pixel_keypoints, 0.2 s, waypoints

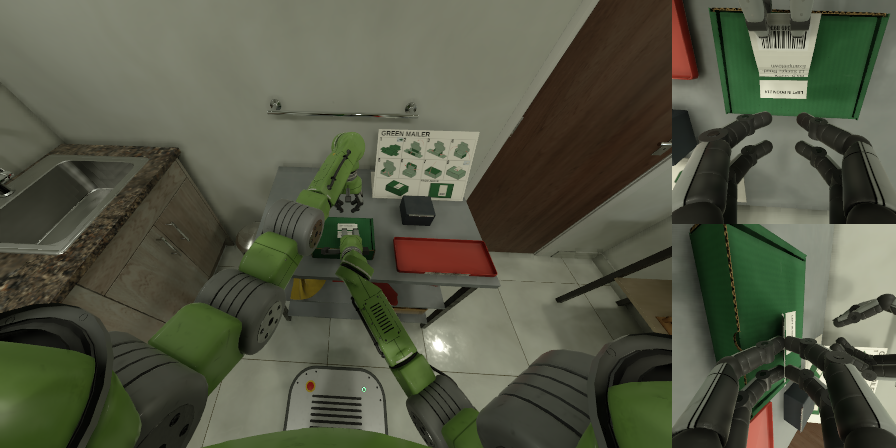R 46 48 791, 0 -28 96, 1 -96 -28, 0, tips 19 -5 146, 18 6 146, -18 6 146, -18 -5 146. L 42 -67 831, 3 59 81, -100 -1 4, 26, tips 18 21 146, 18 -21 147, -18 -21 147, -18 21 147. Base. Camera 1572, 0 -61 -79

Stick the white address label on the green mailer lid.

R514532488512516489512508488t500511494i500482490m500482492r500517491 L510436500506472500515472500t500500500i500500500m500500501r500500500 B500500500
